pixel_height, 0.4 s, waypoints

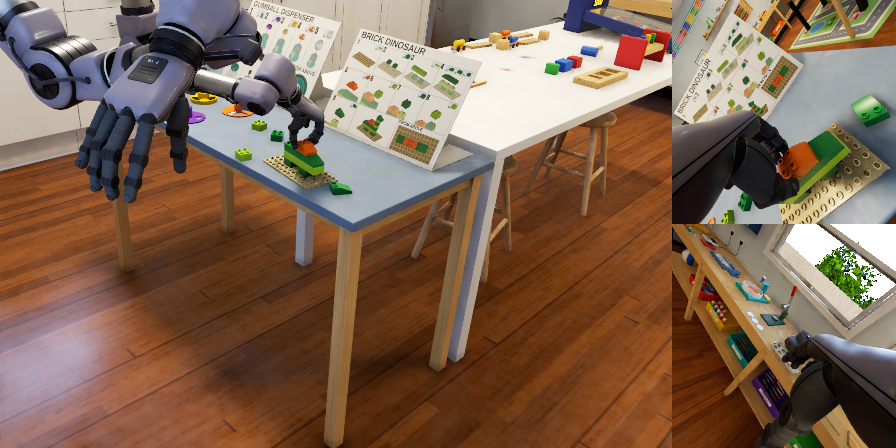R -195 331 683, -9 99 -11, -34 -13 -93, 96, tips 15 -12 123, 26 105 124, 5 106 125, -16 106 122, -40 102 103. L -44 598 1464, -15 97 20, -81 -1 -59, 26, tips 15 -25 124, 22 -66 125, 5 -65 124, -12 -43 55, -28 -40 51. Base. Camera 677, 3 49 87, 100 -6 0

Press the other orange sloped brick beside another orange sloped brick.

R151175346t500500500 L302142079500500500485t502473491i499513496m500512496r500500500l500500500 B500500500
